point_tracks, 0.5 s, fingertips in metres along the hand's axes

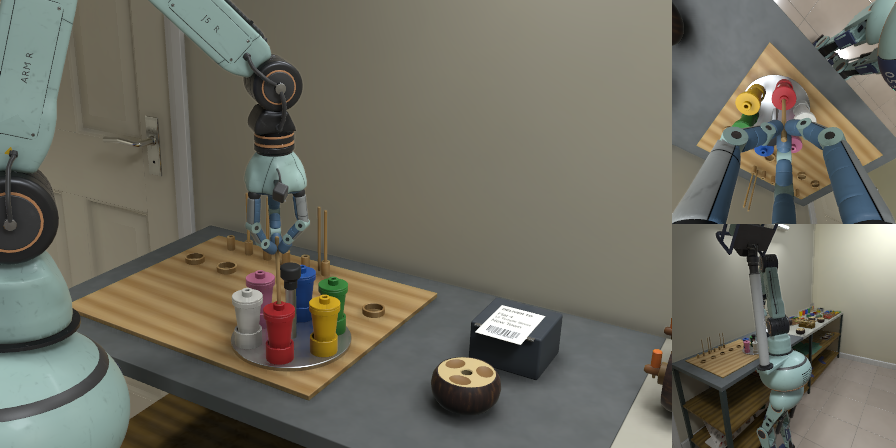R -91 30 1248, 0 93 37, -93 -14 34, 2, tips 0 -10 146, 9 5 146, -7 4 147. Base. Camera 683, 1 -94 -35
0: (274.1, 168.5, 1.203)
1: (282.7, 243.5, 1.244)
2: (269.6, 241.4, 1.251)
3 thumb: (0.000, -0.010, 0.146)
4 index: (0.009, 0.005, 0.146)
5 middle: (-0.007, 0.004, 0.147)
base: (0.000, 0.000, 0.000)

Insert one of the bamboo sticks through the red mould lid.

0: (275.8, 206.3, 1.224)
1: (283.6, 278.7, 1.265)
2: (272.1, 276.7, 1.272)
3 thumb: (0.000, -0.005, 0.144)
4 index: (0.003, 0.002, 0.143)
5 middle: (-0.002, 0.001, 0.144)
